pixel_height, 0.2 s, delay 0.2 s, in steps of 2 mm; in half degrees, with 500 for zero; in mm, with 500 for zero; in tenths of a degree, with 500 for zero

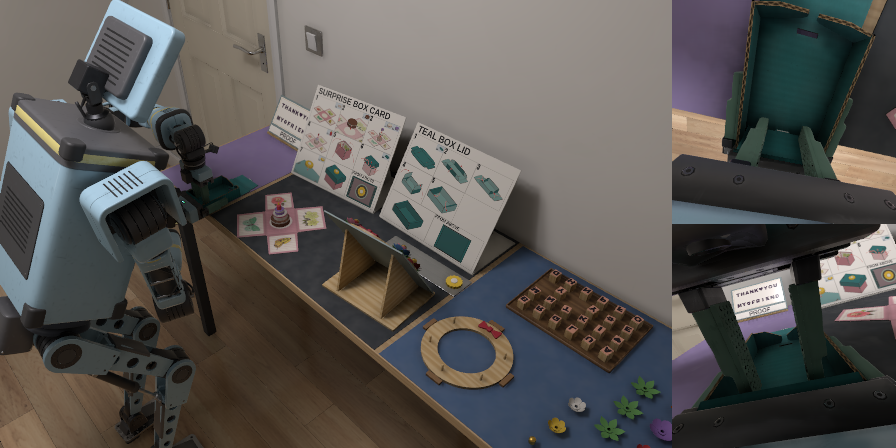R -418 1099 1563, 74 1 68, 68 1 -74, 101. L -450 1089 1534, 0 100 0, 67 0 -74, 40. Base. Camera 1917, -2 62 79, 100 3 0

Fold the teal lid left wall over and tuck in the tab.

R214194407500500500495 L201196415500500500500 B500500500
